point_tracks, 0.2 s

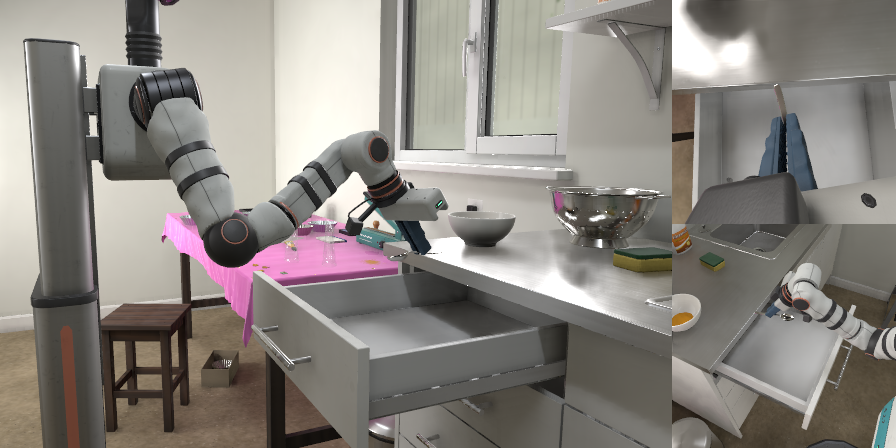R 154 41 1007, 49 79 37, 59 2 -81, 5. Camera 359, 0 -99 -14
0: (389.2, 192.4, 0.962)
1: (413.7, 244.9, 1.017)
2: (423.4, 245.6, 0.997)

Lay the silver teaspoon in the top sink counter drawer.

0: (376.4, 216.8, 0.959)
1: (403.2, 268.9, 1.009)
2: (410.0, 270.3, 0.992)
